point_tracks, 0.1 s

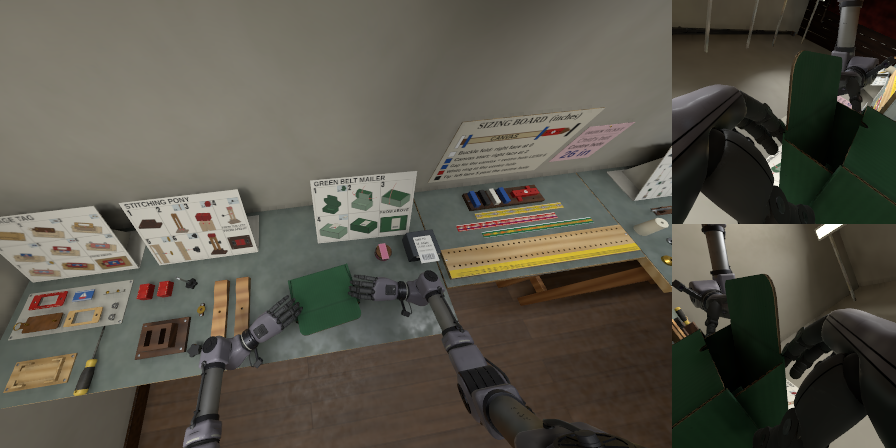R 78 238 809, -81 0 58, -57 -16 -80, 60, tips 15 10 125, 24 85 126, 5 84 125, -14 85 122, -36 85 109. L -151 299 776, 54 -36 77, -61 46 64, 60, tips 15 -9 124, 24 -84 125, 5 -84 125, -14 -84 122, -36 -84 109. Base. Head -12 62. Camera 1802, 0 -47 -88
0: (388.1, 295.1, 0.739)
1: (361.8, 288.1, 0.841)
2: (350.8, 289.9, 0.776)
3: (0.015, 0.010, 0.125)
4: (0.024, 0.085, 0.126)
5: (0.005, 0.084, 0.125)
6: (-0.014, 0.085, 0.122)
7: (-0.036, 0.085, 0.109)
10: (264.4, 334.8, 0.684)
11: (285.9, 311.7, 0.802)
12: (297.2, 306.7, 0.750)
13: (0.015, -0.009, 0.124)
14: (0.024, -0.084, 0.125)
15: (0.005, -0.084, 0.125)
16: (-0.014, -0.084, 0.122)
17: (-0.036, -0.084, 0.109)
base: (0.000, 0.000, 0.000)
head: (-0.211, 1.081)

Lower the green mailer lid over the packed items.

0: (388.2, 295.0, 0.738)
1: (361.7, 288.1, 0.840)
2: (350.8, 289.8, 0.776)
4: (0.024, 0.086, 0.126)
5: (0.005, 0.082, 0.125)
6: (-0.014, 0.083, 0.122)
7: (-0.036, 0.083, 0.109)
10: (264.0, 334.8, 0.683)
11: (285.5, 311.7, 0.801)
12: (296.9, 306.6, 0.749)
13: (0.015, -0.007, 0.124)
14: (0.024, -0.083, 0.125)
15: (0.005, -0.086, 0.125)
16: (-0.014, -0.086, 0.122)
17: (-0.036, -0.086, 0.109)
